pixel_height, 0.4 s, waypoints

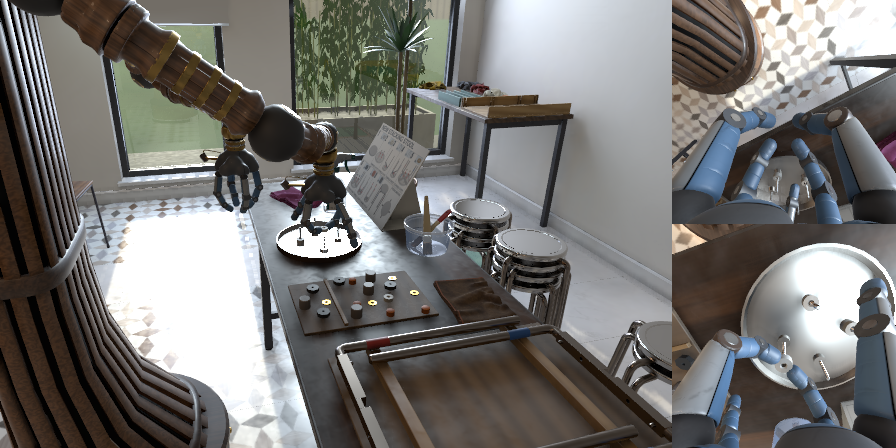R -31 613 1342, 0 100 0, 71 0 71, 19, tips 0 -20 162, 131 0 170, 0 19 162, -122 0 174. L -297 576 1454, 0 100 0, -50 0 87, 40, tips 0 30 179, 30 0 179, 0 -30 179, -30 0 179. Base. Camera 685, 0 40 92, 100 -1 0

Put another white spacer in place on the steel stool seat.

R323234059500500500485t500501499i500500500m500498498r500500500 Lt500500500i500500500m500500500r500500500 B500500500
